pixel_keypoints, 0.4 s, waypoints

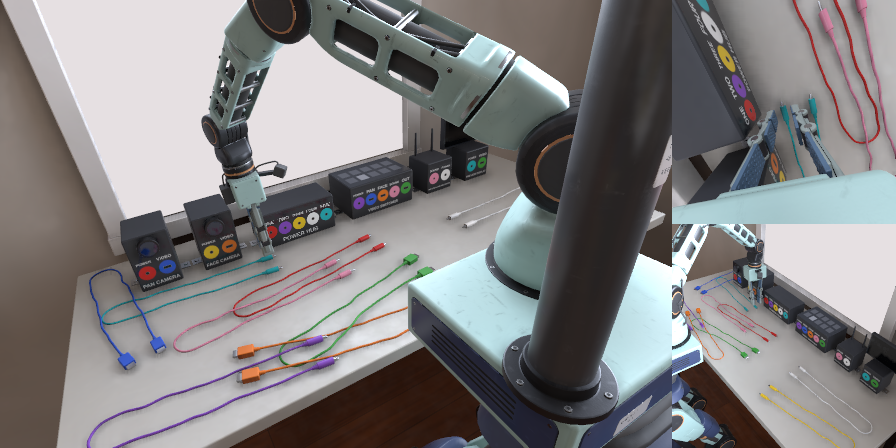R -166 44 907, 18 83 52, 39 43 -82, 26. Base. Camera 1303, -10 -86 -50

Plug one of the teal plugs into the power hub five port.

R412478513425536512430551513 B500500500
